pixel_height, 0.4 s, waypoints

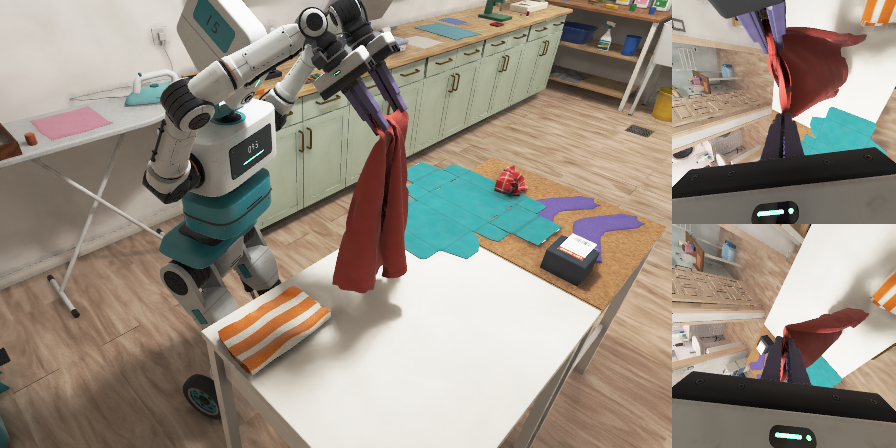R 114 437 976, 61 76 -20, -72 65 26, 9. L 170 437 1090, 54 76 -37, -68 65 34, 4. Base. Camera 1099, 2 59 81, 100 -3 0

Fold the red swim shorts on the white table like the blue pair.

R375112697498501498496 L395094696499500499496 B500500500
